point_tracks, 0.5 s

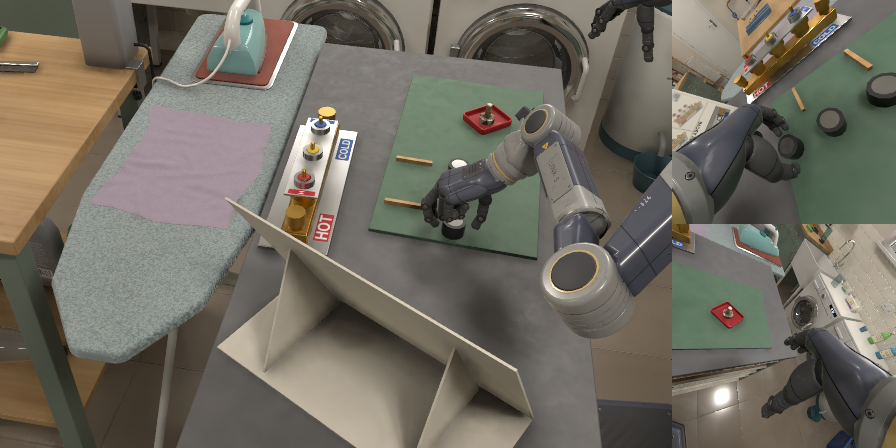R 540 -341 1435, -3 74 67, -67 -51 54, 96, tips 15 -12 123, 21 106 124, 4 106 125, -13 107 122, -28 104 102. L 204 -8 1293, -4 74 67, 99 14 -10, 55, tips 15 -12 125, 24 -83 126, 6 -80 126, -10 -40 66, -21 -39 59. Base. Camera 893, 3 -74 -67
0: (639.1, -17.9, 1.355)
1: (647.4, 54.7, 1.404)
2: (594.1, 31.1, 1.466)
3: (0.015, -0.012, 0.123)
4: (0.021, 0.106, 0.124)
5: (0.004, 0.106, 0.125)
6: (-0.013, 0.107, 0.122)
7: (-0.028, 0.104, 0.102)
10: (465.1, 162.4, 1.213)
11: (476.4, 221.4, 1.289)
12: (432.6, 215.4, 1.297)
13: (0.015, -0.012, 0.125)
14: (0.024, -0.083, 0.126)
15: (0.006, -0.080, 0.126)
16: (-0.010, -0.040, 0.066)
17: (-0.021, -0.039, 0.059)
base: (0.000, 0.000, 0.000)

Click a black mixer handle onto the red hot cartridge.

0: (638.9, -17.9, 1.355)
1: (647.3, 54.7, 1.404)
2: (594.0, 31.1, 1.467)
10: (464.3, 167.6, 1.219)
11: (470.7, 225.3, 1.297)
12: (436.8, 220.7, 1.302)
13: (0.015, -0.019, 0.125)
14: (0.024, -0.073, 0.126)
15: (0.006, -0.069, 0.126)
